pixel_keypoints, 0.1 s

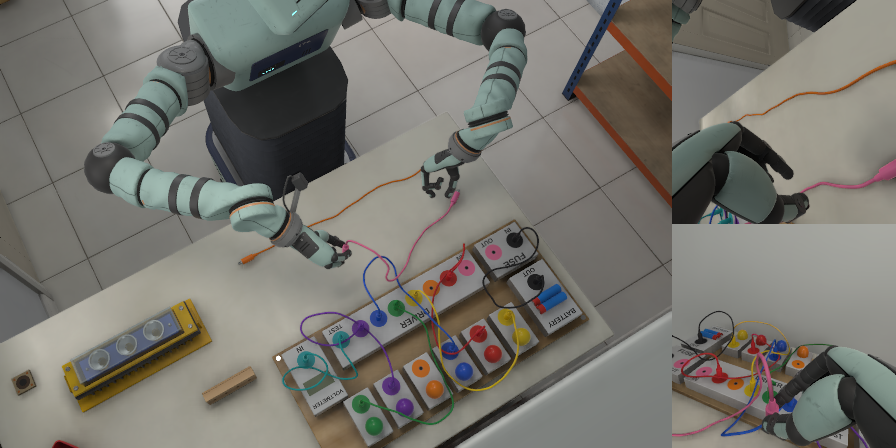R 14 45 1244, 55 1 83, 50 80 -34, 2, tips 11 29 105, 13 48 106, 5 37 56. L 211 -62 1381, 15 78 61, 97 2 -26, 8, tips 13 -25 104, 13 -56 105, 5 -37 62. Base. Camera 2180, -1 -39 -92

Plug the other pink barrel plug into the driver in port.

R468537500505530499509541501t501507498i501493498m500500499 L596375498608450499599452496t501490497i501510497m500500497 B500500500
